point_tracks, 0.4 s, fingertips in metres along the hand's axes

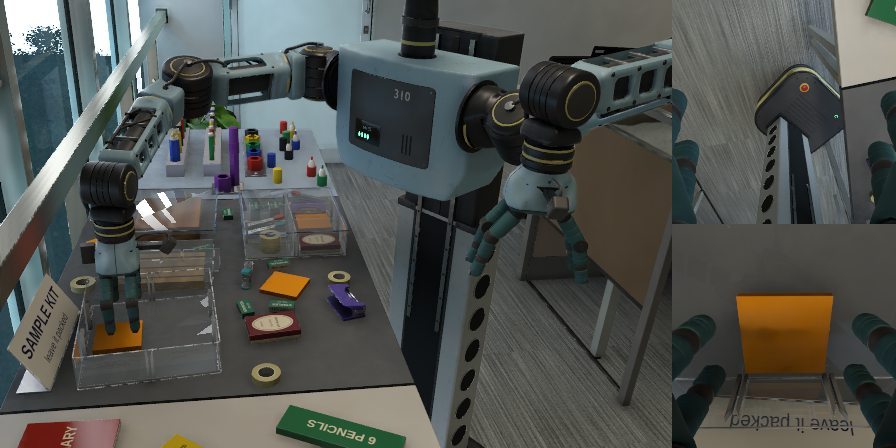R -350 140 1061, -4 91 42, 24 42 -88, 81, tips 19 -48 131, 19 49 131, -19 48 131, -19 -48 131. L 246 51 829, -4 91 42, -100 -7 5, 112, tips 19 66 131, 19 -66 131, -19 -66 131, -19 66 131. Base. Camera 1451, 4 -91 -42
0: (115.4, 242.7, 1.010)
1: (124.5, 291.9, 1.105)
2: (121.5, 324.7, 1.017)
3 thumb: (0.019, -0.048, 0.131)
4 index: (0.019, 0.049, 0.131)
5 middle: (-0.019, 0.048, 0.131)
6 ring: (-0.019, -0.048, 0.131)
10: (542.2, 175.5, 0.779)
11: (474.0, 258.9, 0.832)
12: (577.2, 266.5, 0.826)
13 thumb: (0.019, 0.066, 0.131)
14 index: (0.019, -0.066, 0.131)
15 middle: (-0.019, -0.066, 0.131)
16 ring: (-0.019, 0.066, 0.131)
base: (0.000, 0.000, 0.000)

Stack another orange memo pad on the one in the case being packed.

0: (116.1, 214.8, 1.014)
1: (125.0, 270.2, 1.095)
2: (123.0, 290.5, 1.038)
3 thumb: (0.019, -0.028, 0.131)
4 index: (0.019, 0.030, 0.131)
5 middle: (-0.019, 0.031, 0.131)
6 ring: (-0.019, -0.030, 0.131)
10: (542.3, 175.5, 0.779)
11: (474.2, 258.9, 0.832)
12: (577.3, 266.5, 0.826)
